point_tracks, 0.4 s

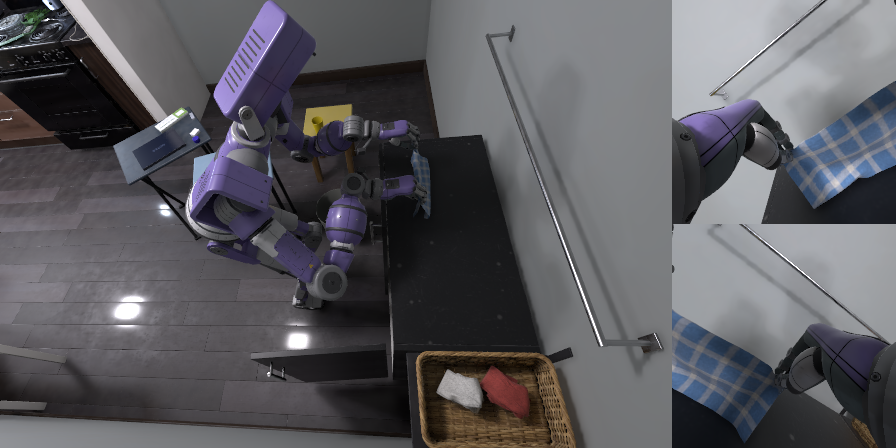R 263 -89 997, 74 37 57, 68 -36 -64, 0, tips 16 39 124, 21 52 126, 4 50 125, -12 51 121. L 271 -273 1109, 74 37 56, -67 36 64, 0, tips 15 -39 124, 22 -53 126, 5 -53 125, -12 -56 121. Base. Camera 1750, -15 -52 -84
0: (394.7, 177.6, 0.929)
1: (416.1, 196.1, 1.003)
2: (421.5, 193.4, 0.990)
3: (0.016, 0.039, 0.124)
4: (0.021, 0.052, 0.126)
5: (0.004, 0.050, 0.125)
6: (-0.012, 0.051, 0.121)
10: (390.8, 126.0, 1.042)
11: (410.3, 146.3, 1.116)
12: (415.1, 143.3, 1.103)
13: (0.015, -0.039, 0.124)
14: (0.022, -0.053, 0.126)
15: (0.005, -0.053, 0.125)
16: (-0.012, -0.056, 0.121)
base: (0.000, 0.000, 0.000)

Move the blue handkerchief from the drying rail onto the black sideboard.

0: (387.5, 182.2, 0.948)
1: (408.9, 200.0, 1.023)
2: (414.1, 197.5, 1.010)
3: (0.017, 0.055, 0.118)
4: (0.020, 0.039, 0.121)
5: (0.005, 0.047, 0.123)
10: (384.4, 130.6, 1.061)
11: (404.0, 150.2, 1.135)
12: (408.6, 147.4, 1.122)
13: (0.016, -0.056, 0.117)
14: (0.020, -0.042, 0.121)
15: (0.005, -0.047, 0.123)
16: (-0.012, -0.055, 0.121)
